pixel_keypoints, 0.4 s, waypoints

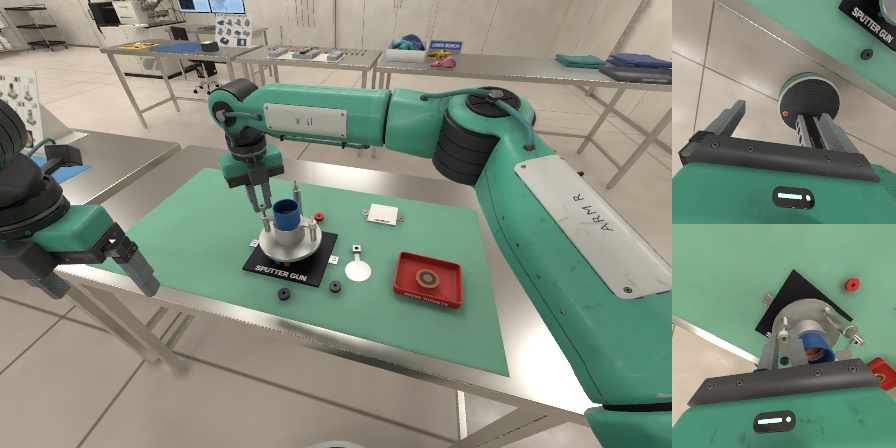R -164 -44 580, 0 74 68, 86 -34 37, 17. L -307 83 347, 0 74 68, 100 -2 3, 110. Camera 503, 0 -74 -68

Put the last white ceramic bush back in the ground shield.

R414402512422477516430472505 L198490499318590500218594499
